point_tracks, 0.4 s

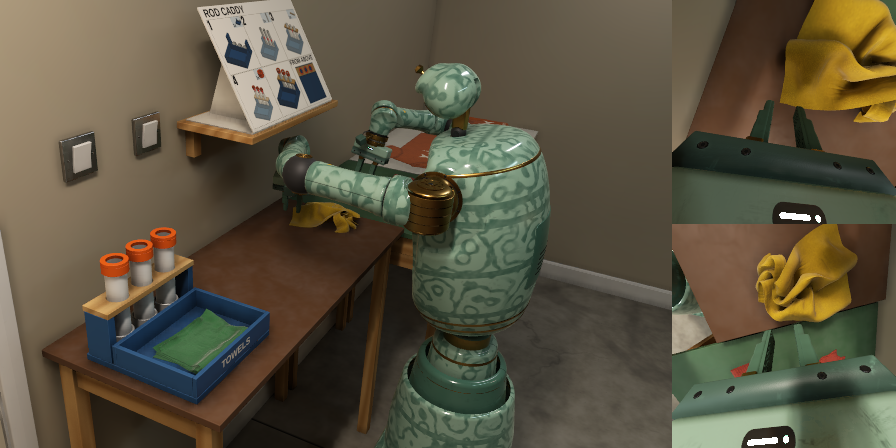R 80 -137 1912, -30 89 33, -87 -40 28, 29. L -132 -51 1856, -8 74 67, 98 19 -10, 29. Base. Camera 805, 7 -91 -42
0: (373.4, 142.6, 1.873)
1: (367.9, 181.9, 1.905)
2: (353.9, 176.0, 1.919)
10: (292.4, 174.6, 1.775)
11: (299.1, 207.6, 1.853)
12: (283.4, 204.5, 1.858)
base: (0.000, 0.000, 0.000)

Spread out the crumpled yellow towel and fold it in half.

0: (376.8, 141.5, 1.902)
1: (370.7, 180.1, 1.934)
2: (357.0, 174.1, 1.948)
10: (289.4, 169.8, 1.807)
11: (299.5, 202.2, 1.884)
12: (283.9, 200.8, 1.890)
